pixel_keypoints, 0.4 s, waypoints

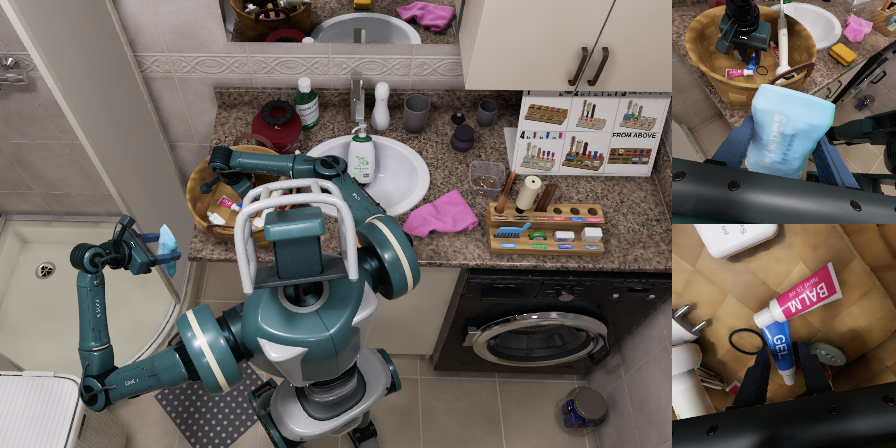R -264 -81 1743, 20 44 88, -64 -62 45, 32. L -416 56 1448, 61 -9 79, 64 64 -42, 61. Base. Camera 2327, -2 -54 -84

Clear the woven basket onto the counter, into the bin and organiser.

R399429505417468504407452504 L289542500340547501325517499
